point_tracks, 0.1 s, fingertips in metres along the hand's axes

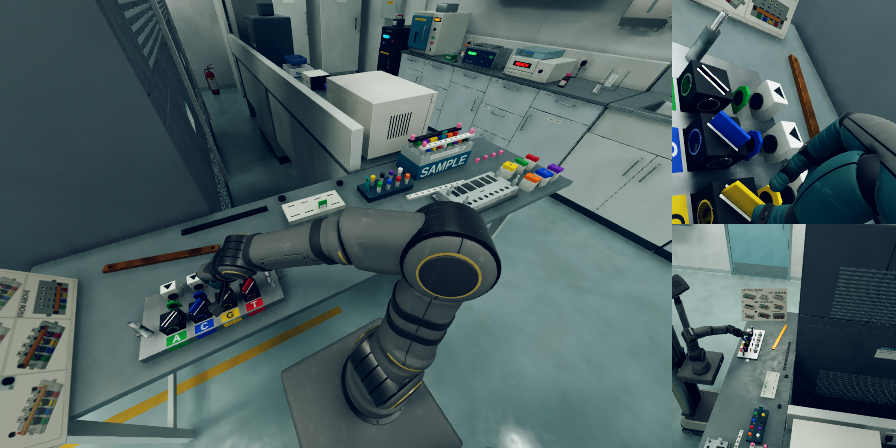R -276 154 535, -6 67 74, -92 -33 22, 5, tips 13 26 105, 13 52 105, 6 36 62. Base. Camera 584, 0 -70 -72
0: (200.3, 260.0, 0.446)
1: (223.9, 289.5, 0.532)
2: (215.3, 285.4, 0.537)
3 thumb: (0.013, 0.026, 0.105)
4 index: (0.013, 0.052, 0.105)
5 middle: (0.006, 0.036, 0.062)
base: (0.000, 0.000, 0.000)

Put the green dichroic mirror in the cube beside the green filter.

0: (216.7, 240.2, 0.463)
1: (237.0, 272.1, 0.549)
2: (228.9, 267.5, 0.556)
3 thumb: (0.012, 0.027, 0.105)
4 index: (0.013, 0.053, 0.105)
5 middle: (0.006, 0.037, 0.062)
